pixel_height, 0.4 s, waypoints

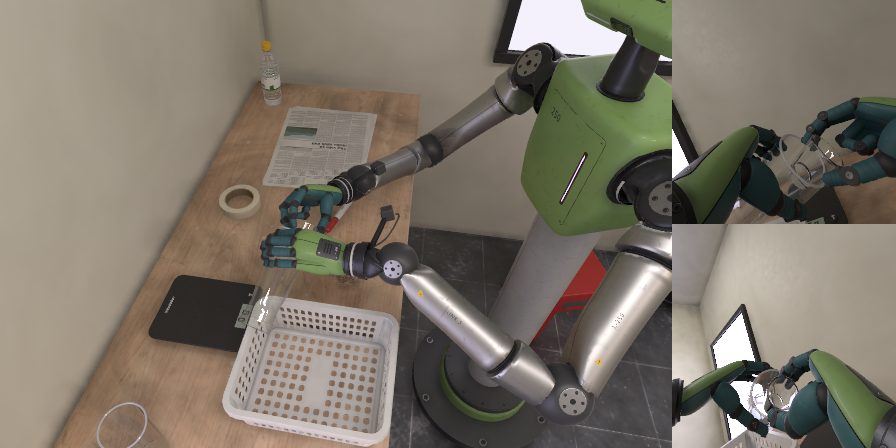R -73 664 585, -24 18 -95, -80 -60 8, 37, tips 16 19 124, 24 71 125, 5 71 125, -10 43 56, -22 42 51. L -101 673 530, -63 72 30, 74 67 -3, 76, tips 15 3 125, 21 -88 125, 4 -89 126, -12 -86 122, -27 -85 109. Camera 893, -1 74 67, 100 1 0

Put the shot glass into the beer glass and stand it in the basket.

R302228230498500500505t500498500i500504500m500502500r500499500l501499501 L286253221500500500486t497468500i499518499m500511499r500504500l500500500
